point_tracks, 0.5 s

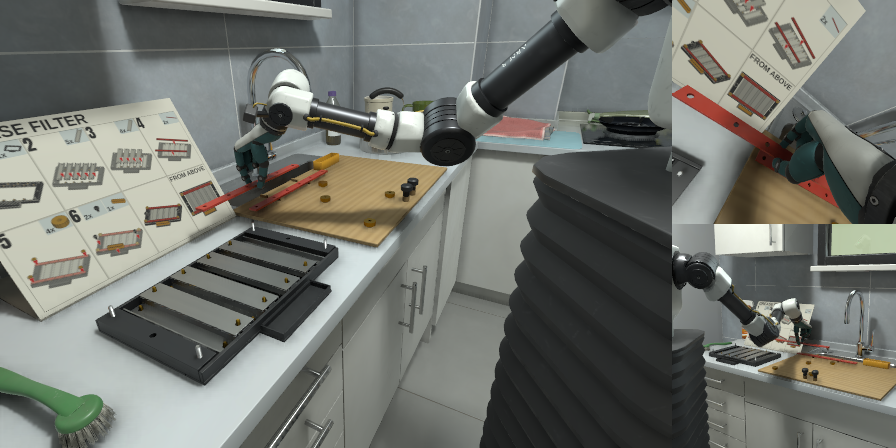R -185 -96 856, 2 90 43, -88 -19 44, 7, tips 15 32 124, 15 63 125, 7 45 63, -10 43 56, -22 42 51. Base. Camera 359, -2 -90 -43
0: (247.4, 127.6, 0.805)
1: (258.6, 181.7, 0.850)
2: (249.4, 180.1, 0.862)
3: (0.015, 0.032, 0.124)
4: (0.015, 0.063, 0.125)
5: (0.007, 0.045, 0.063)
6: (-0.010, 0.043, 0.056)
7: (-0.022, 0.042, 0.051)
base: (0.000, 0.000, 0.000)

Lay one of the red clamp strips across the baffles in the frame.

0: (216.0, 141.9, 0.686)
1: (229.7, 203.6, 0.733)
2: (222.1, 202.0, 0.742)
3: (0.017, 0.052, 0.117)
4: (0.018, 0.045, 0.118)
7: (-0.022, 0.042, 0.050)
